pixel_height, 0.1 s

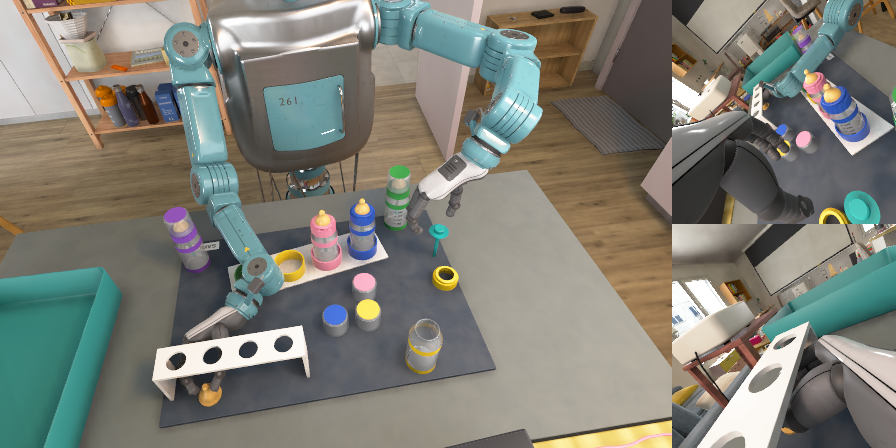R -261 687 287, 9 29 -95, -100 0 -9, 21, tips 15 29 124, 21 65 126, 4 65 125. L 156 553 538, 0 100 0, 91 0 41, 61, tips 15 -9 124, 21 -84 126, 4 -84 125. Base. Camera 734, -3 72 69, 100 5 0

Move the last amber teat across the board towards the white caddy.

R203383047500500500493t500505500i500494500m500495500 L432217181500500500501t500500500i499501500m500500500
